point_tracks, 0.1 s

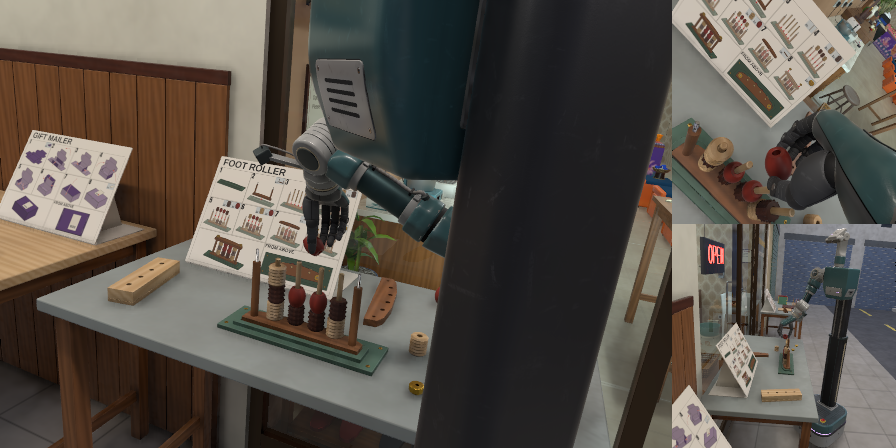R -41 35 958, -9 96 26, 15 -25 96, 29, tips 15 26 124, 21 71 126, 4 68 125, -13 65 122, -28 67 109. Base. Camera 504, 9 -96 -28
0: (318.8, 179.5, 0.926)
1: (311.0, 245.3, 0.935)
2: (315.8, 238.0, 0.981)
3: (0.015, 0.026, 0.124)
4: (0.021, 0.071, 0.126)
5: (0.004, 0.068, 0.125)
6: (-0.013, 0.065, 0.122)
7: (-0.028, 0.067, 0.109)
base: (0.000, 0.000, 0.000)

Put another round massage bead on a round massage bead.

0: (322.6, 180.3, 0.919)
1: (310.7, 244.0, 0.941)
2: (314.6, 238.4, 0.972)
3: (0.017, 0.036, 0.122)
4: (0.021, 0.062, 0.124)
5: (0.004, 0.067, 0.124)
